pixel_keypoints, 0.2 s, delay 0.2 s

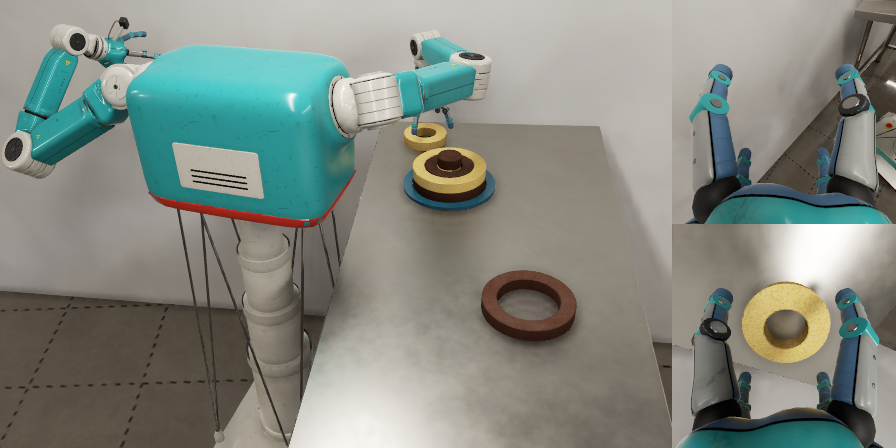R 250 -288 1952, 7 82 56, -84 -25 47, 126, tips 0 -73 123, 73 0 123, 0 73 123, -72 0 123. L -509 -425 1849, 58 5 81, 82 -2 -58, 126, tips 0 73 123, 73 0 123, 0 -73 123, -73 0 123. Base. Camera 962, -7 -82 -57

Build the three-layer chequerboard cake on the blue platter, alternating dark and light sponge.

R588293505t500500500i500500500m500500500r500500500 L268240500
